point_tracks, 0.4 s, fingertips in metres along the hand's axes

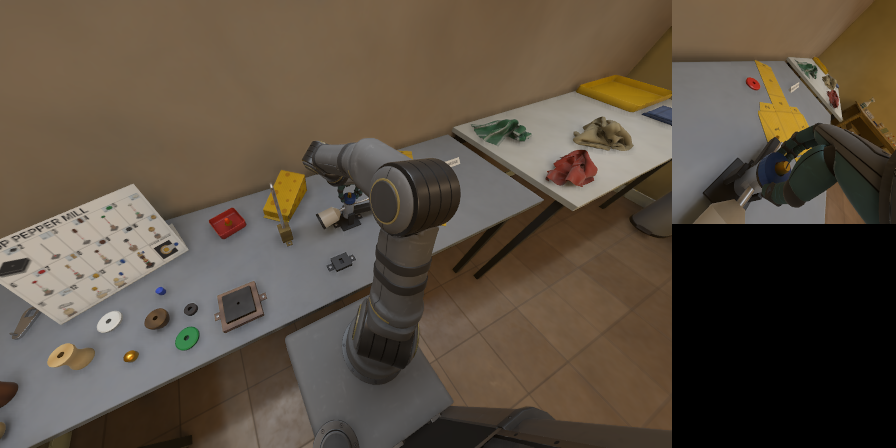R 44 -88 722, -1 62 78, 89 -35 30, 34, tips 12 15 105, 19 62 105, 6 62 105. Base. Head -26 52. Camera 638, 0 -62 -78
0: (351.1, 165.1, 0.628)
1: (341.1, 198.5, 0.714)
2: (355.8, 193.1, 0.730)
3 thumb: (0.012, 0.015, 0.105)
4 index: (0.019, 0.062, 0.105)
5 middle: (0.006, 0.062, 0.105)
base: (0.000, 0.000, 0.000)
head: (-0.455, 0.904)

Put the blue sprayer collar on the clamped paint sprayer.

0: (350.2, 165.7, 0.630)
1: (343.0, 193.8, 0.730)
2: (353.6, 198.5, 0.717)
3 thumb: (0.016, 0.035, 0.100)
4 index: (0.019, 0.052, 0.104)
5 middle: (0.005, 0.051, 0.102)
head: (-0.452, 0.904)
